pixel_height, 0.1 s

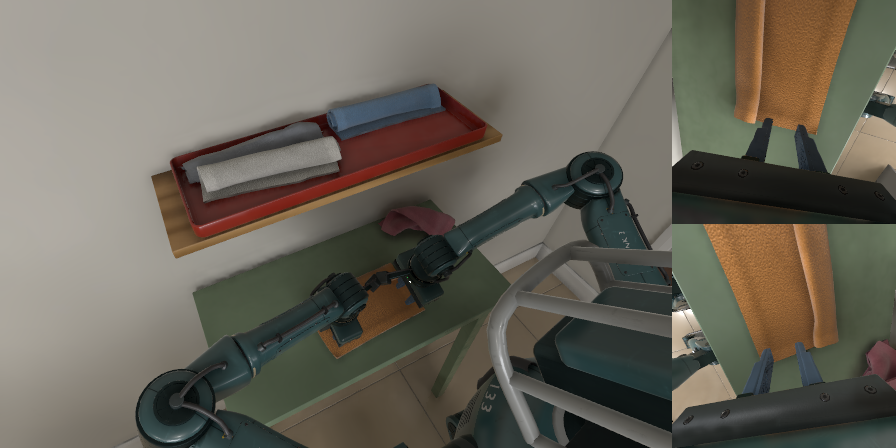R 151 773 480, -11 97 23, -43 -26 86, 32. L -14 775 398, -12 97 23, 43 25 -87, 32. Base. Camera 836, -1 75 67, 100 1 0

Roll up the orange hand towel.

R406293064491500497500 L334327062492500496500
